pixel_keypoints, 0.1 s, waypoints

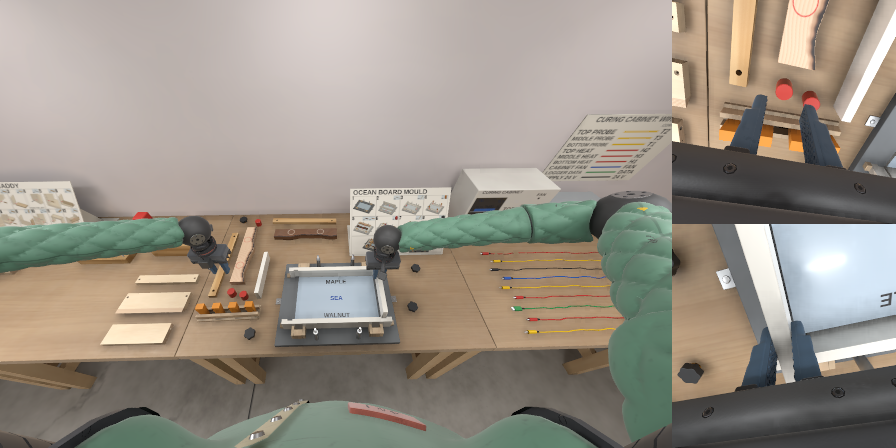R 159 191 836, 0 69 72, -100 1 -1, 15. L -410 163 797, 0 69 72, 100 -1 1, 34. Base. Head 0 46. Camera 830, 0 -69 -72

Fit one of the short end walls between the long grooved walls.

R544556538543582534538583535 L371536500392567500377567500 B500500500 E500499
